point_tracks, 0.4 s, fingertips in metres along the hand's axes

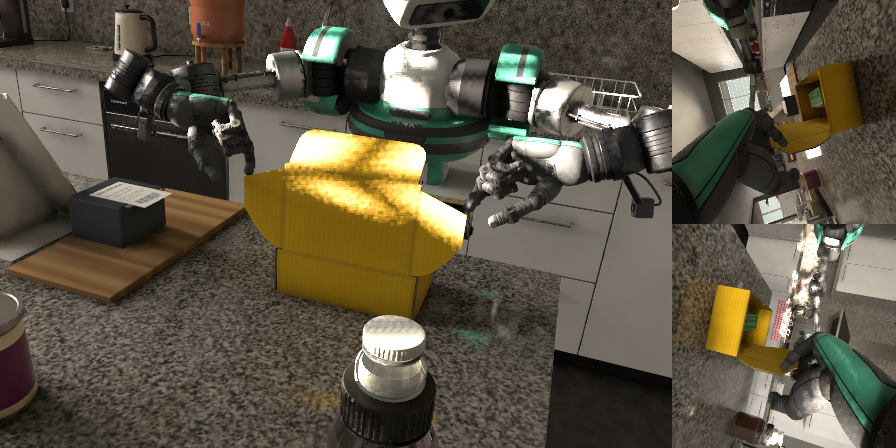R -153 -80 885, 36 80 -47, 90 -18 40, 20, tips 15 23 124, 15 72 125, 7 44 74, -10 40 66, -21 39 60. L 194 -17 784, -80 59 -14, 44 42 -79, 20, tips 15 -22 124, 15 -71 126, 6 -44 74, -10 -40 66, -21 -39 59. Base. Camera 474, 5 -92 -40
0: (208.5, 109.8, 0.941)
1: (216.9, 170.5, 0.877)
2: (243.4, 166.6, 0.893)
3 thumb: (0.015, 0.023, 0.124)
4 index: (0.015, 0.072, 0.125)
5 middle: (0.007, 0.044, 0.074)
6 ring: (-0.010, 0.040, 0.066)
7 little: (-0.021, 0.039, 0.060)
10: (553.4, 157.2, 0.801)
11: (494.5, 216.4, 0.768)
12: (474.8, 204.2, 0.800)
13 thumb: (0.015, -0.022, 0.124)
14 index: (0.015, -0.071, 0.126)
15 middle: (0.006, -0.044, 0.074)
16 ring: (-0.010, -0.040, 0.066)
17 little: (-0.021, -0.039, 0.059)
base: (0.000, 0.000, 0.000)

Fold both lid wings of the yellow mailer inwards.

0: (222.4, 121.2, 0.943)
1: (234.5, 182.1, 0.881)
2: (254.2, 179.1, 0.892)
3 thumb: (0.015, 0.029, 0.124)
4 index: (0.015, 0.064, 0.125)
5 middle: (0.006, 0.044, 0.074)
6 ring: (-0.010, 0.041, 0.066)
10: (533.6, 165.1, 0.810)
11: (471.2, 221.7, 0.783)
12: (458.4, 213.1, 0.805)
13 thumb: (0.015, -0.031, 0.125)
14 index: (0.015, -0.062, 0.126)
17 little: (-0.022, -0.039, 0.059)
